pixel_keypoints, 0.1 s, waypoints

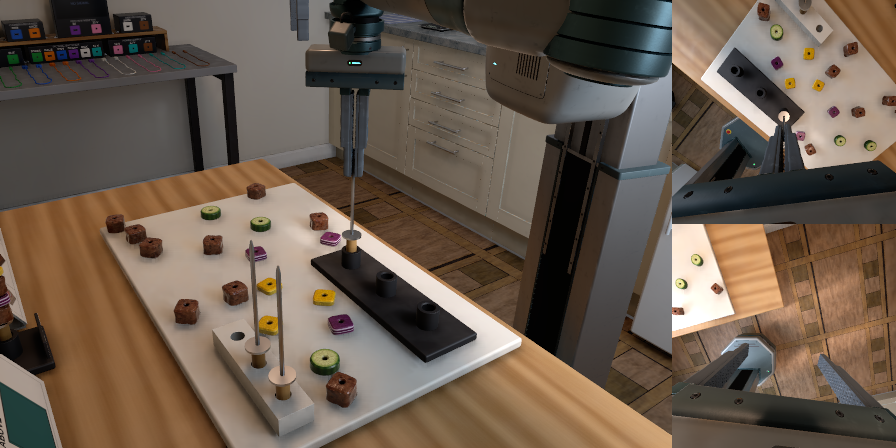R -82 -433 1286, -1 89 46, -17 -45 88, 128. L 25 -82 829, -1 89 46, -99 -6 9, 4. Base. Camera 496, 1 -89 -46

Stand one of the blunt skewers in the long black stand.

R461132500466218500459202500 L518290501499412502533415498 B500500500
